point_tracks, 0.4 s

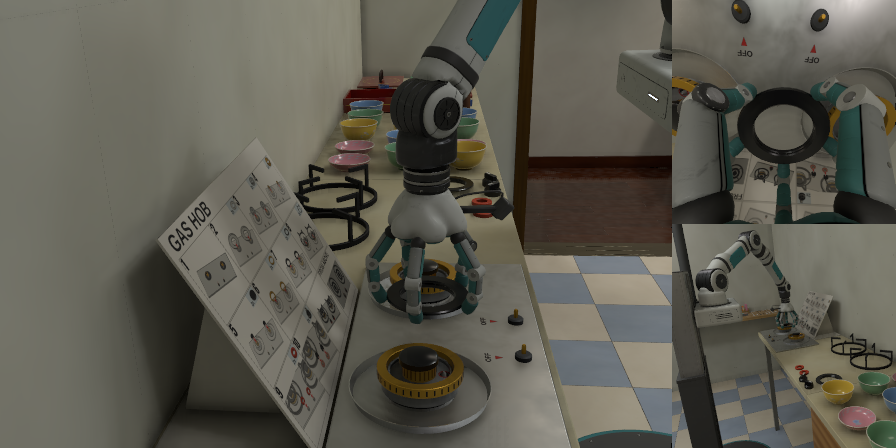R 124 92 959, 5 93 36, -83 24 -50, 107, tips 0 -62 147, 58 -19 147, 36 49 147, -36 49 147, -58 -19 147. Base. Camera 521, -4 -93 -35
0: (425.7, 208.1, 0.916)
1: (460.6, 277.7, 0.991)
2: (389.2, 304.6, 0.928)
3: (0.000, -0.062, 0.147)
4: (0.058, -0.019, 0.147)
5: (0.036, 0.049, 0.147)
6: (-0.036, 0.049, 0.147)
7: (-0.058, -0.019, 0.147)
base: (0.000, 0.000, 0.000)

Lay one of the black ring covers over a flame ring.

0: (419.7, 237.9, 0.829)
1: (453.9, 314.0, 0.900)
2: (384.2, 342.1, 0.844)
3: (0.000, -0.057, 0.147)
4: (0.048, -0.015, 0.147)
5: (0.031, 0.041, 0.146)
6: (-0.030, 0.042, 0.147)
7: (-0.049, -0.015, 0.147)
